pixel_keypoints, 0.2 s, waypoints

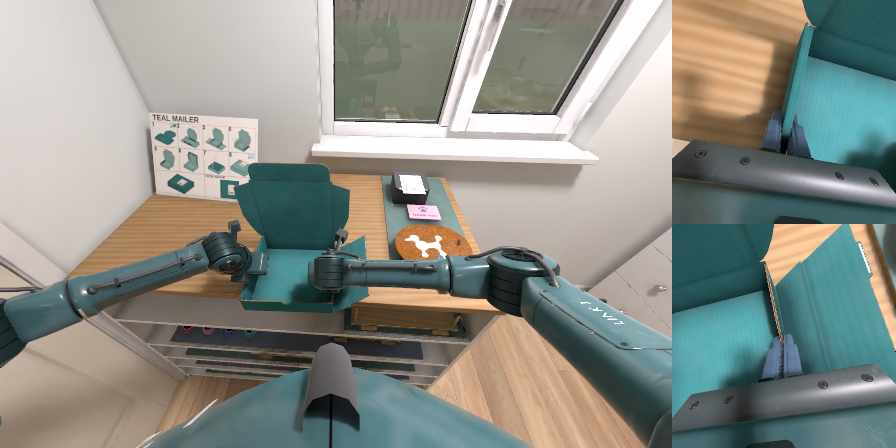R -5 132 662, 3 20 98, 100 2 -4, 2. L -220 130 668, 2 37 93, 100 1 -2, 9. Base. Camera 1424, 0 -73 -68

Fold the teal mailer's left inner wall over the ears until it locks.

R495573508495573506500573506 L403556507427571506412571506
